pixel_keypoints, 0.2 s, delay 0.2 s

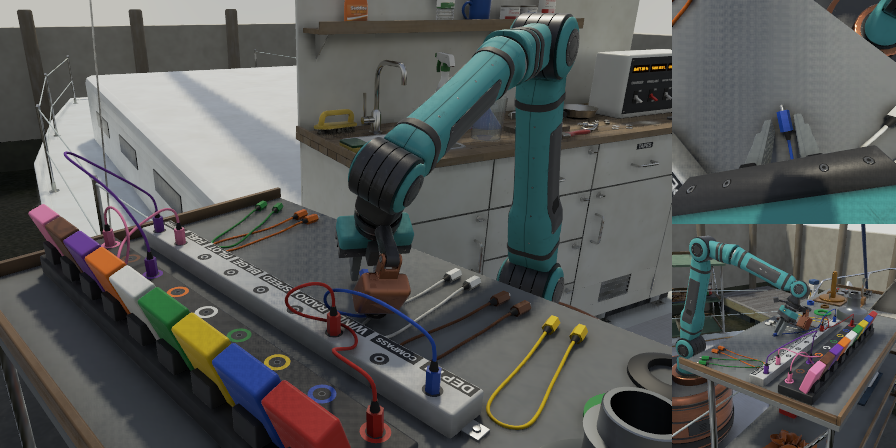R 50 79 919, -8 64 76, 99 -6 15, 28. Camera 436, 0 -93 -37

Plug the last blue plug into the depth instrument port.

R538503504515574504542571504
